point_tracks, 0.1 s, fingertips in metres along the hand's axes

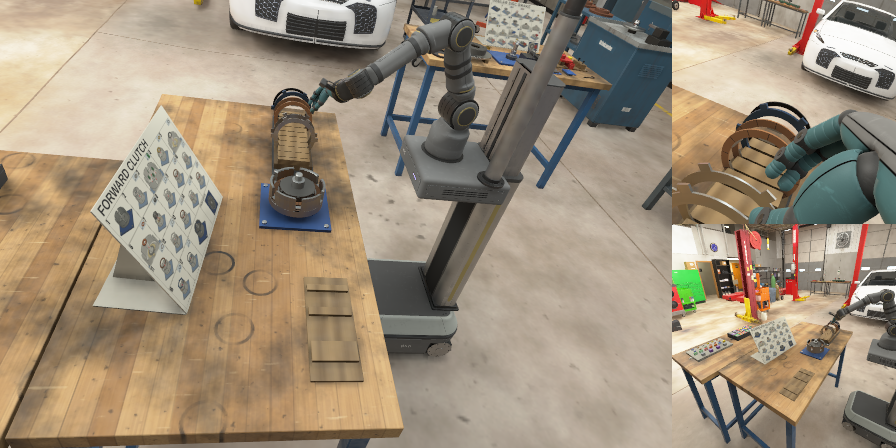R -71 -367 1362, -65 53 55, -4 -74 67, 23, tips 13 22 104, 20 57 106, 6 57 105. Base. Camera 1660, 17 -76 -63
0: (337.2, 77.8, 1.297)
1: (312.1, 109.1, 1.348)
2: (312.0, 101.3, 1.377)
3 thumb: (0.013, 0.022, 0.104)
4 index: (0.020, 0.057, 0.106)
5 middle: (0.006, 0.057, 0.105)
base: (0.000, 0.000, 0.000)

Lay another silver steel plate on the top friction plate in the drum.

0: (334.1, 89.3, 1.331)
1: (309.6, 119.5, 1.381)
2: (309.8, 112.0, 1.410)
